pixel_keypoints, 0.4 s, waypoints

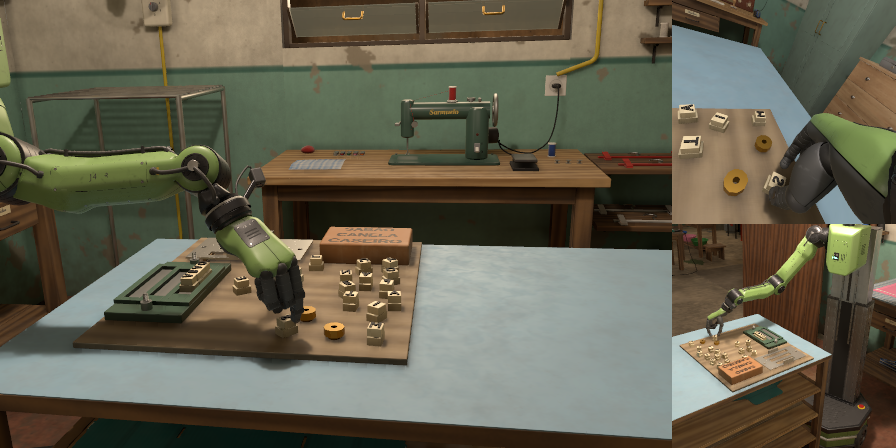R -71 119 902, 19 91 38, 63 18 -75, 15, tips 15 26 124, 15 68 126, 6 44 74, -10 41 66. Base. Camera 407, -3 -96 -27

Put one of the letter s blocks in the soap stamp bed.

R451494537437619494462623508t500500500i499500500m500500500r500500500 B500500500
